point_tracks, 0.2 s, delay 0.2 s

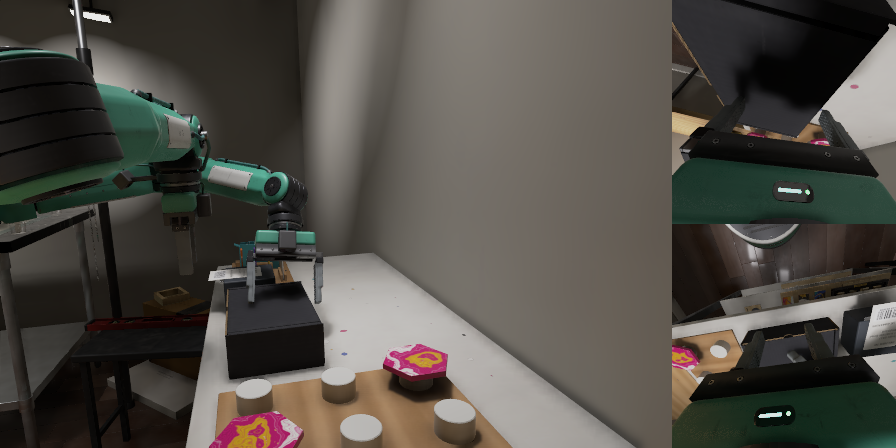R -251 64 730, 3 98 18, -23 -17 96, 60. L -93 133 783, 4 93 -36, 97 4 22, 110. Base. Camera 345, -3 -98 -17
0: (180.3, 190.4, 0.708)
1: (184.9, 267.0, 0.691)
2: (189.8, 254.9, 0.768)
10: (284.2, 233.8, 0.826)
11: (319.2, 295.8, 0.797)
12: (247.9, 295.7, 0.768)
base: (0.000, 0.000, 0.000)

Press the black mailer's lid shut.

0: (180.6, 191.0, 0.708)
1: (186.1, 265.4, 0.705)
2: (189.3, 257.3, 0.756)
10: (273.1, 205.4, 0.842)
11: (310.5, 263.2, 0.816)
12: (240.6, 266.6, 0.790)
